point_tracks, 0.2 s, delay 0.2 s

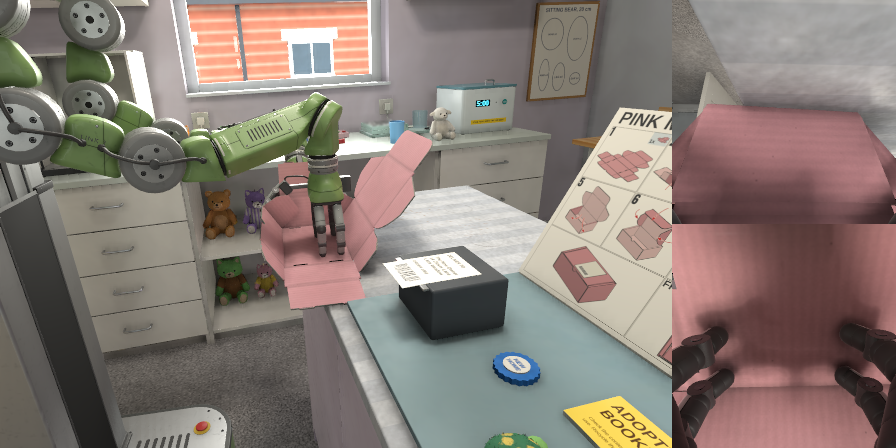R -16 33 883, 6 93 36, -14 -34 93, 80, tips 19 -48 147, 18 48 146, -18 48 146, -18 -49 147. L -71 -27 1015, 20 90 -40, 97 -13 20, 126, tips 18 101 127, 18 -102 129, -18 -102 128, -18 101 130. Base. Camera 1208, -5 -93 -35
0: (323.5, 184.0, 0.841)
1: (330.8, 248.3, 0.837)
2: (324.7, 230.3, 0.930)
3: (0.019, -0.048, 0.147)
4: (0.018, 0.048, 0.146)
5: (-0.018, 0.048, 0.146)
6: (-0.018, -0.049, 0.147)
10: (297.9, 170.0, 1.063)
11: (335.2, 208.2, 1.030)
12: (275.9, 215.5, 1.001)
13: (0.018, 0.101, 0.127)
14: (0.018, -0.102, 0.129)
15: (-0.018, -0.102, 0.128)
16: (-0.018, 0.101, 0.130)
base: (0.000, 0.000, 0.000)

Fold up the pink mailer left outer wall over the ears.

0: (323.6, 190.3, 0.844)
1: (330.0, 254.2, 0.841)
2: (324.3, 236.1, 0.932)
3: (0.018, -0.048, 0.147)
4: (0.018, 0.045, 0.148)
5: (-0.018, 0.048, 0.147)
6: (-0.018, -0.043, 0.148)
10: (299.4, 170.5, 1.063)
11: (336.0, 208.8, 1.026)
12: (276.4, 216.2, 1.004)
13: (0.018, 0.101, 0.128)
14: (0.018, -0.101, 0.129)
15: (-0.018, -0.104, 0.128)
16: (-0.018, 0.102, 0.129)
